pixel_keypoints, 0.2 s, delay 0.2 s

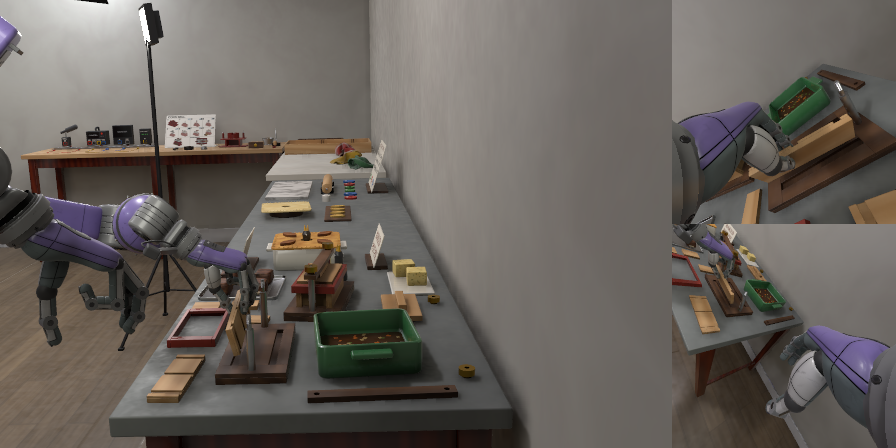R -287 121 796, 2 98 20, 86 -12 50, 66, tips 15 6 124, 24 87 126, 6 88 125, -10 40 66. L -180 153 1258, 24 93 27, -97 24 3, 7, tips 15 -32 125, 23 -54 126, 6 -55 126, -10 -43 56. Base. Camera 490, -3 -98 -20

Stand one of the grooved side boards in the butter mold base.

R246504500216665499296641502i500501500m500500500r500501500 L385535501398626501408622501t504485496i498510496m500505498r500500500 B500500500
